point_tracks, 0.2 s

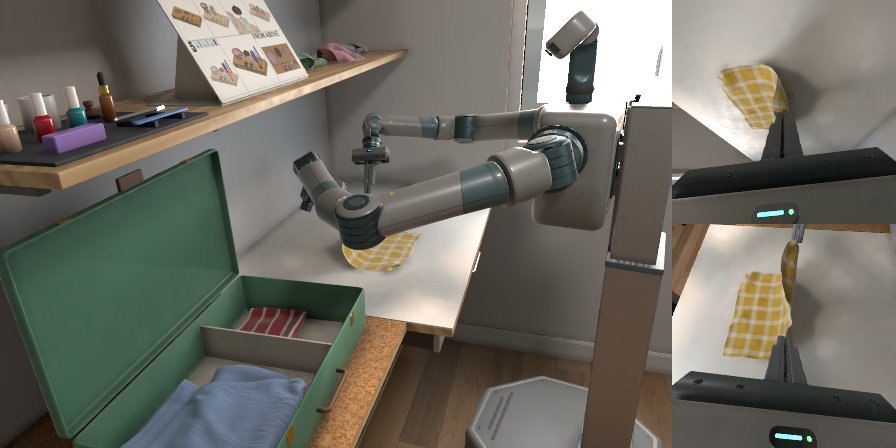R 113 -104 1810, -8 98 -20, -91 1 41, 2. L 15 -8 1590, 34 56 76, -91 0 41, 2. Base. Camera 738, -7 -92 -38
0: (369.6, 160.6, 1.834)
1: (370.3, 193.2, 1.806)
2: (364.4, 193.5, 1.815)
10: (326.1, 197.3, 1.499)
11: (336.7, 220.5, 1.594)
12: (343.2, 220.4, 1.586)
base: (0.000, 0.000, 0.000)

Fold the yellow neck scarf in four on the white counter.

0: (366.9, 163.2, 1.841)
1: (367.4, 195.8, 1.814)
2: (362.1, 196.0, 1.822)
10: (323.5, 200.6, 1.507)
11: (334.3, 223.7, 1.602)
12: (340.2, 223.7, 1.594)
